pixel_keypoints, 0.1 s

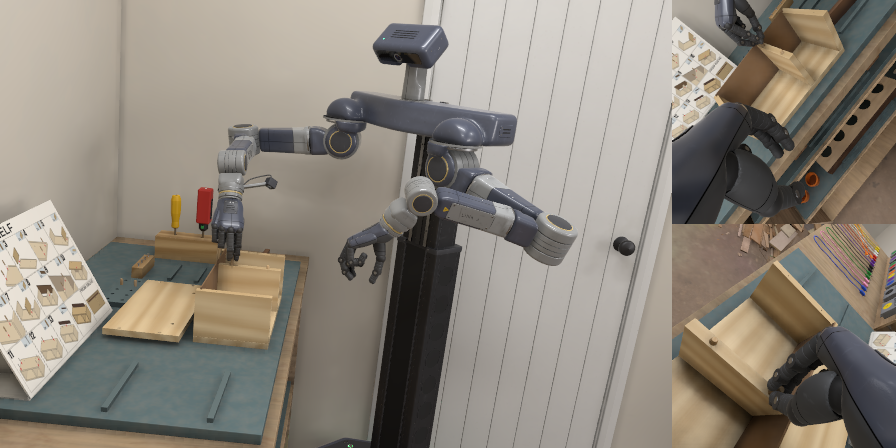R -258 77 1617, -11 94 32, 14 33 -93, 0, tips 15 38 125, 24 50 126, 6 52 126, -10 40 64, -21 39 58. L 60 117 1473, -10 96 24, 93 18 -33, 34, tips 15 -22 125, 24 -71 125, 6 -71 126, -10 -40 66, -22 -39 60. Base. Camera 678, 10 -96 -25

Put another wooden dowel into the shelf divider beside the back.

R400477501397542501397547501t500501499i500499499m501499499r500500500l500500501 L531499500537579499513571501t500500500i500500500m500500500r500500500l500500500
